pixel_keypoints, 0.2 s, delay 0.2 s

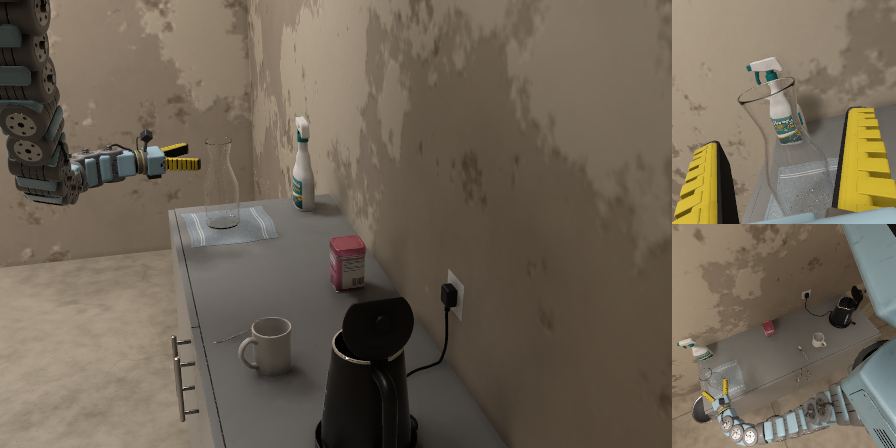R -386 -185 2166, 90 -15 41, 43 41 -80, 92. Base. Camera 929, 0 -91 -40

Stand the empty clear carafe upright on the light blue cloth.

R312404500350385501363407498
